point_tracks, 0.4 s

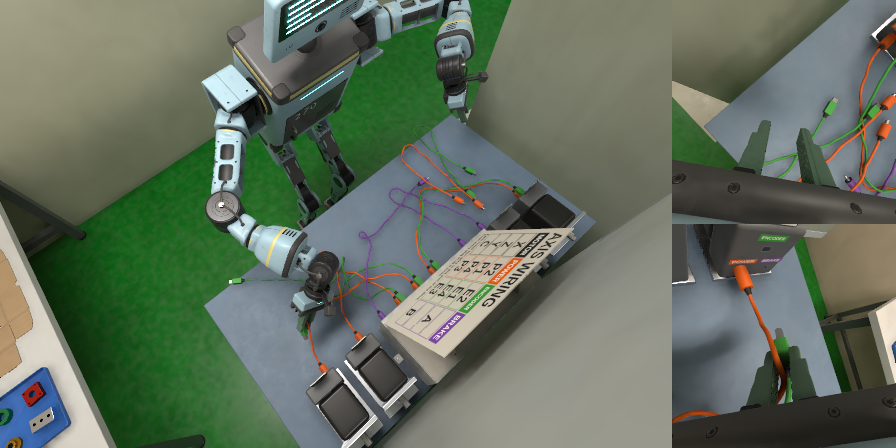R -93 292 1060, -29 85 43, -71 11 -70, 14. L 448 -381 1291, 47 47 75, -25 88 -40, 31. Base. Camera 1198, -7 -43 -90
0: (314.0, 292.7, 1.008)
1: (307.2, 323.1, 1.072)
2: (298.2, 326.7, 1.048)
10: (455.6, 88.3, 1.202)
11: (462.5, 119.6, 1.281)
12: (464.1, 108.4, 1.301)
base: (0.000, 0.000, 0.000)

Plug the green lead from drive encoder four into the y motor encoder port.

0: (327.0, 284.4, 1.040)
1: (314.6, 321.9, 1.065)
2: (311.1, 323.4, 1.046)
10: (455.5, 88.3, 1.202)
11: (462.4, 119.5, 1.281)
12: (464.1, 108.4, 1.302)
